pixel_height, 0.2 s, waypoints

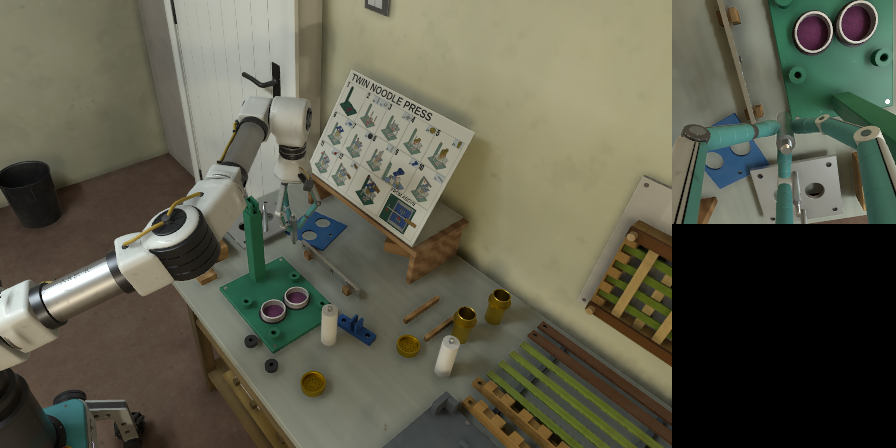R -72 778 923, 0 100 0, -100 0 4, 12, tips 0 -11 199, 11 7 199, -11 7 199. Base. Camera 929, 3 64 77, 100 -4 0

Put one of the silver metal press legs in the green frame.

R314255143499500500488t500514495i480487491m519488492 B500500500
